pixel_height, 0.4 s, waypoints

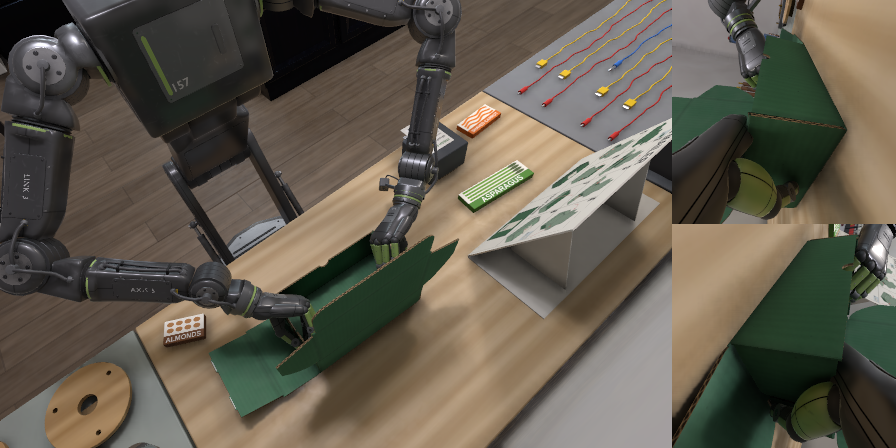R -140 787 284, 33 71 -62, 85 5 52, 0, tips 14 36 123, 20 49 125, 5 49 123, -13 49 122, -27 49 109. L 48 775 430, 19 73 -65, 80 27 53, 6, tips 14 -34 124, 21 -54 124, 4 -58 124, -13 -60 121, -27 -64 109. Base. Camera 807, -8 81 58, 99 10 0

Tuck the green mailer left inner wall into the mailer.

R306345017500500500500t503525490i500486494m499496497r501495498l500500500 L395272020498501498494t503484494i500502499m500500499r500501500l500502500 B500500500
